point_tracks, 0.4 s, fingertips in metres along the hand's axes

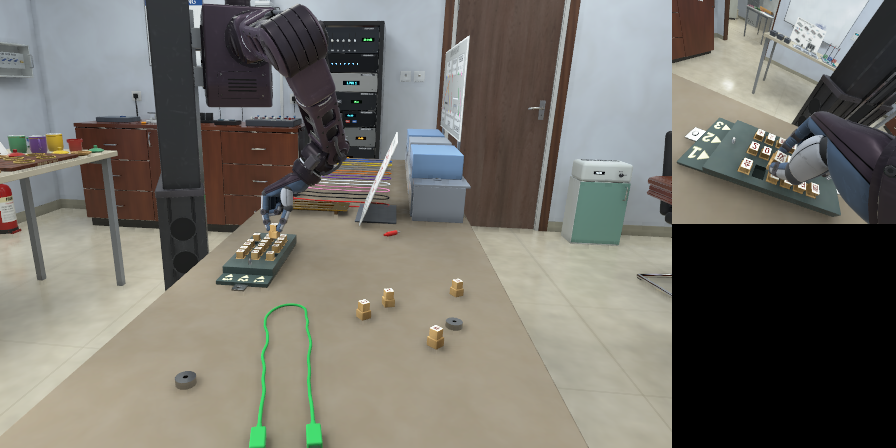R -128 4 970, -11 99 1, -96 -11 27, 4, tips 13 27 105, 13 50 106, 5 37 57, -8 35 50, -18 34 46. Base. Camera 359, 1 -96 -28
0: (279.7, 167.2, 0.969)
1: (278.4, 225.4, 0.967)
2: (268.0, 224.2, 0.973)
3 thumb: (0.013, 0.027, 0.105)
4 index: (0.013, 0.050, 0.106)
5 middle: (0.005, 0.037, 0.057)
6 ring: (-0.008, 0.035, 0.050)
7 little: (-0.018, 0.034, 0.046)
base: (0.000, 0.000, 0.000)

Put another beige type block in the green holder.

0: (276.1, 182.7, 0.968)
1: (276.5, 240.9, 0.967)
2: (267.0, 240.1, 0.969)
3 thumb: (0.013, 0.034, 0.104)
4 index: (0.014, 0.043, 0.104)
6 ring: (-0.008, 0.034, 0.051)
